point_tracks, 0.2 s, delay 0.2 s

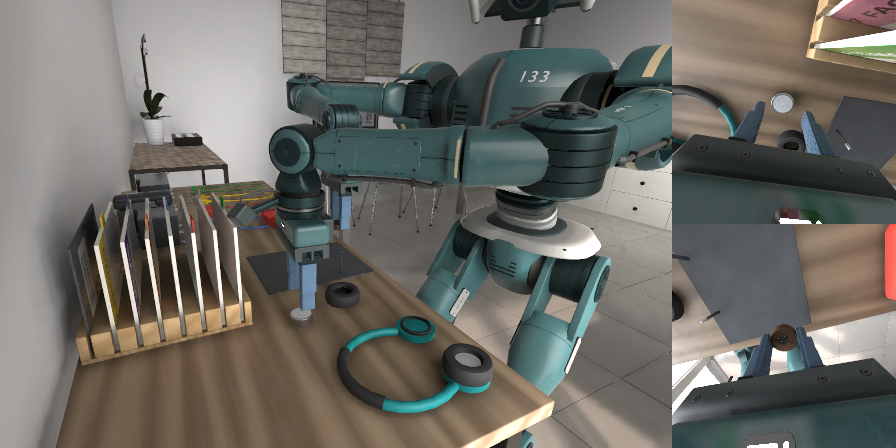R 8 -7 795, -1 95 32, -39 -30 87, 34. L -52 99 549, -2 94 33, -37 -32 87, 52. Base. Camera 1105, 2 -94 -33
0: (339.8, 164.0, 0.757)
1: (344.0, 223.4, 0.772)
2: (334.0, 216.0, 0.819)
10: (298.9, 212.7, 0.509)
11: (293.3, 278.7, 0.581)
12: (307.3, 301.7, 0.518)
base: (0.000, 0.000, 0.000)

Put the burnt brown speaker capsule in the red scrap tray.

0: (317.7, 156.8, 0.840)
1: (319.2, 208.6, 0.870)
2: (316.4, 206.3, 0.888)
10: (299.3, 216.4, 0.510)
11: (293.4, 281.8, 0.582)
12: (307.4, 305.2, 0.519)
